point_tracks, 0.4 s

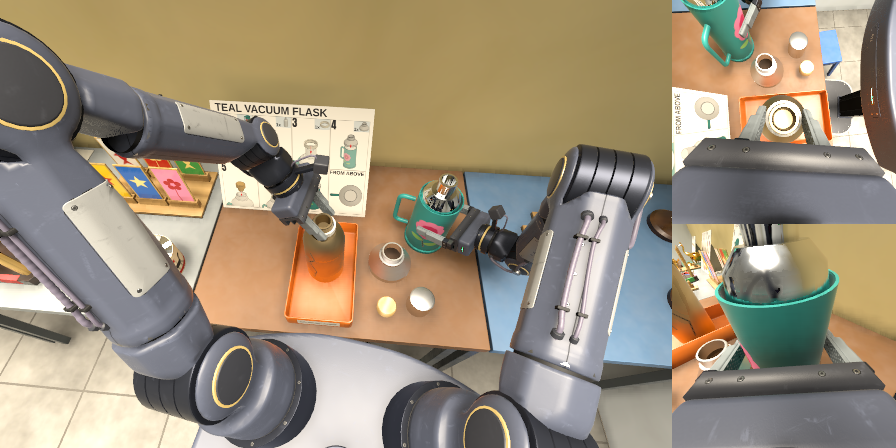R 249 -19 828, -73 -39 56, 65 -64 40, 103. L -24 -2 668, 50 57 66, -26 82 -51, 51. Base. Head 13 58. Camera 798, 0 -53 -85
0: (478.7, 234.8, 0.760)
1: (419.4, 231.2, 0.803)
2: (445.3, 200.6, 0.853)
10: (288.5, 184.4, 0.590)
11: (318.2, 236.4, 0.650)
12: (327.7, 208.3, 0.686)
base: (0.000, 0.000, 0.000)
head: (0.226, 1.012)

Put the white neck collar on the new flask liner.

0: (478.5, 234.7, 0.761)
1: (420.3, 229.9, 0.805)
2: (444.0, 201.8, 0.851)
10: (294.8, 165.4, 0.552)
11: (327.1, 219.7, 0.616)
12: (334.5, 194.7, 0.648)
head: (0.223, 1.009)
